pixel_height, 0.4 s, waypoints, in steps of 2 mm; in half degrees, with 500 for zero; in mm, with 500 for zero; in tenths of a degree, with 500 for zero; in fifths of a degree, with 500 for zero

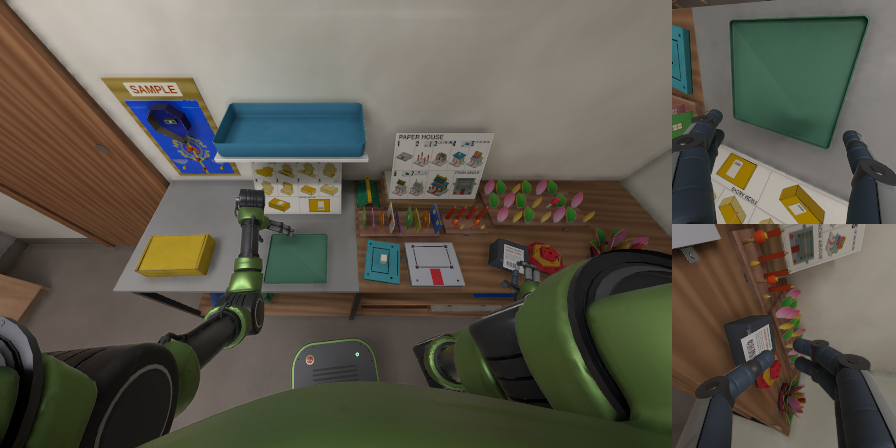R 649 757 291, 38 34 86, 14 -94 31, 20, tips 0 -19 145, 12 18 147, -12 18 147. L -251 802 453, 39 92 1, -92 39 -3, 126, tips 0 75 145, 12 -74 147, -12 -74 146. Base. Head -6 57. Camera 1725, 0 84 54, 100 0 0

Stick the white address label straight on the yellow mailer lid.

R519269484500500500501t500499500i500500500m500500500 L274235462500500500500t500500500i500500500m500500500 B495448500 E501500
